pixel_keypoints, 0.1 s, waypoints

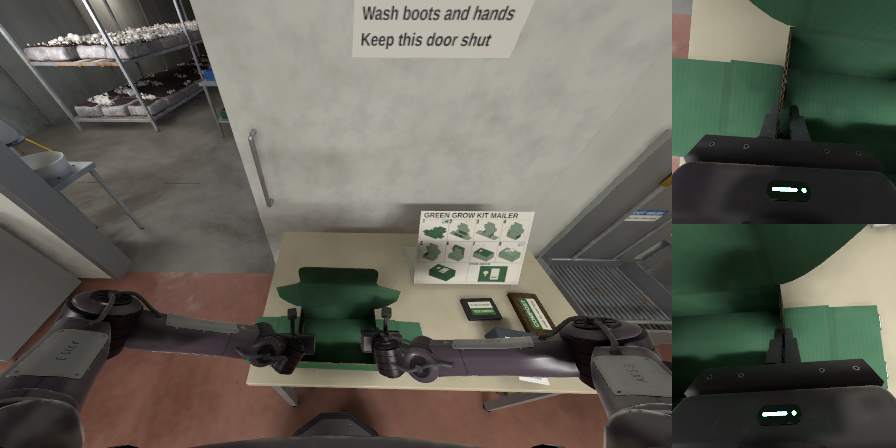R 128 349 728, 0 19 98, 100 1 -1, 2. L -115 375 746, 1 28 96, 100 1 -2, 16. Base. Head 0 45. Camera 819, 0 -71 -71

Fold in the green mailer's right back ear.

R545676508534658507542657507 L457682501468668502460668502 B500500500 E502504
